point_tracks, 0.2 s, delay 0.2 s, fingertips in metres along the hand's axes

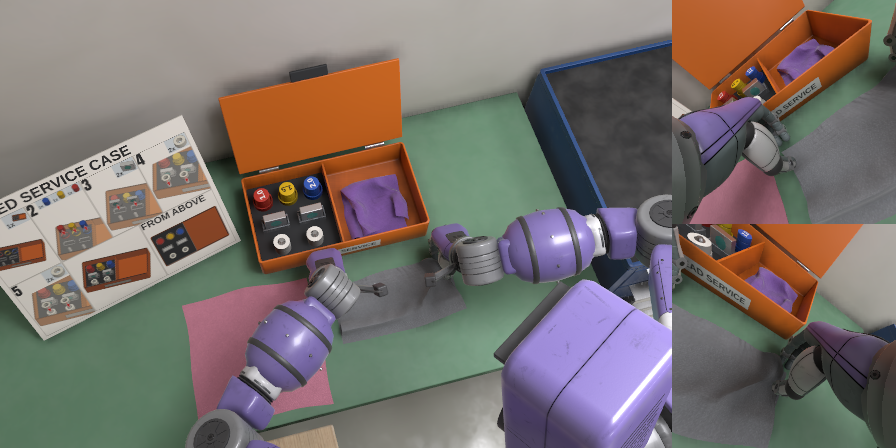R 208 79 1357, 5 52 85, -21 -83 52, 27, tips 15 26 124, 24 67 125, 6 68 126, -10 40 66. L -3 120 1345, 5 52 85, 21 83 -52, 27, tips 15 -26 124, 21 -67 125, 4 -67 125, -13 -68 121. Base. Camera 1300, -3 -41 -91
0: (447.1, 231.8, 1.255)
1: (445.2, 273.8, 1.345)
2: (438.2, 253.2, 1.370)
3 thumb: (0.015, 0.026, 0.124)
4 index: (0.024, 0.067, 0.125)
5 middle: (0.006, 0.068, 0.126)
6 ring: (-0.010, 0.040, 0.066)
10: (329.9, 255.5, 1.243)
11: (335.9, 295.9, 1.333)
12: (330.9, 274.7, 1.357)
13 thumb: (0.015, -0.026, 0.124)
14 index: (0.021, -0.067, 0.125)
15 middle: (0.004, -0.067, 0.125)
16 ring: (-0.013, -0.068, 0.121)
base: (0.000, 0.000, 0.000)

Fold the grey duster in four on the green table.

0: (448.9, 228.6, 1.241)
1: (446.8, 269.8, 1.333)
2: (439.8, 248.8, 1.357)
4 index: (0.024, 0.068, 0.125)
5 middle: (0.006, 0.067, 0.125)
6 ring: (-0.010, 0.040, 0.065)
10: (328.3, 253.3, 1.228)
11: (334.3, 293.1, 1.321)
12: (329.2, 271.6, 1.344)
13 thumb: (0.015, -0.025, 0.124)
15 middle: (0.004, -0.068, 0.125)
16 ring: (-0.013, -0.068, 0.122)
